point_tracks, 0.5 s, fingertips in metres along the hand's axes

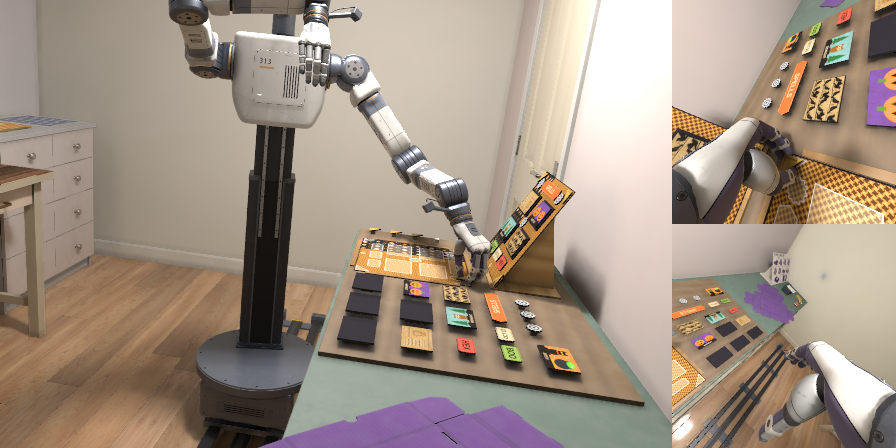R -43 -354 1422, -10 96 26, 9 27 -96, 96, tips 15 -12 123, 21 106 124, 4 106 125, -13 107 122, -28 104 102. L 335 135 1487, -10 96 26, -60 -27 75, 17, tips 16 -30 124, 24 -62 125, 6 -62 125, -10 -40 63, -21 -39 56. Base. Camera 517, 10 -96 -26
0: (322.1, 28.1, 1.391)
1: (316.0, 78.4, 1.478)
2: (319.0, 80.0, 1.367)
3 thumb: (0.015, -0.012, 0.123)
4 index: (0.021, 0.106, 0.124)
5 middle: (0.004, 0.106, 0.125)
6 ring: (-0.013, 0.107, 0.122)
7 little: (-0.028, 0.104, 0.102)
10: (473.0, 230.9, 1.455)
11: (459.8, 273.0, 1.501)
12: (470.8, 277.9, 1.473)
13 thumb: (0.016, -0.030, 0.124)
14 index: (0.024, -0.062, 0.125)
15 middle: (0.006, -0.062, 0.125)
16 ring: (-0.010, -0.040, 0.063)
17 little: (-0.021, -0.039, 0.056)
base: (0.000, 0.000, 0.000)

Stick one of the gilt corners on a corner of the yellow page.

0: (322.0, 28.1, 1.391)
1: (316.0, 78.5, 1.478)
2: (318.9, 80.1, 1.367)
10: (473.0, 232.1, 1.455)
11: (460.0, 274.4, 1.500)
12: (470.6, 279.0, 1.473)
15 middle: (0.006, -0.061, 0.125)
